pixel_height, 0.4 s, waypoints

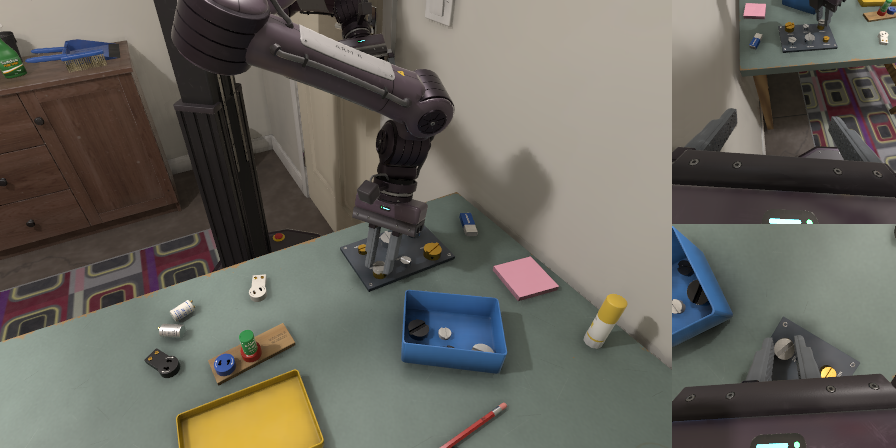R 51 510 505, -18 93 -32, -86 0 50, 24. L 63 373 940, 19 66 -73, -97 4 -23, 110. Camera 548, -3 64 77, 100 5 0

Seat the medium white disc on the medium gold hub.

R378262038500500500510 L370088175500500500500
